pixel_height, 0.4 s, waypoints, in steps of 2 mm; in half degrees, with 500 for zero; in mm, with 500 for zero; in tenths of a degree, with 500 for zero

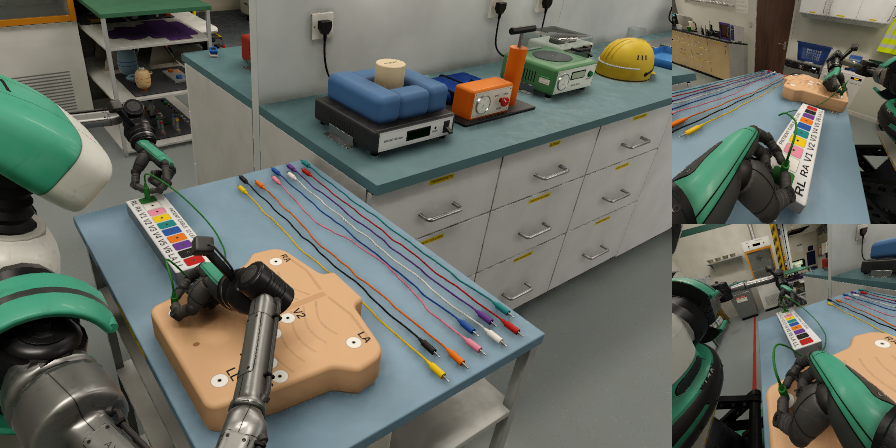R -238 609 691, -76 65 -7, -7 2 100, 4, tips 17 33 106, 18 60 108, 6 46 63, -10 43 56, -22 41 51. L -399 633 1090, -16 68 -71, -97 4 26, 4, tips 17 -34 106, 18 -60 108, 7 -45 63, -10 -43 56, -22 -41 51. Base. Camera 1523, 3 53 84, 100 -5 0

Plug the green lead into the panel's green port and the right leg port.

R178295468503499488499t500499500i500500500m500498512r500497510l501498509 L146185455509500501499t500499500i500500500m500501511r500503510l501502509 B500501500
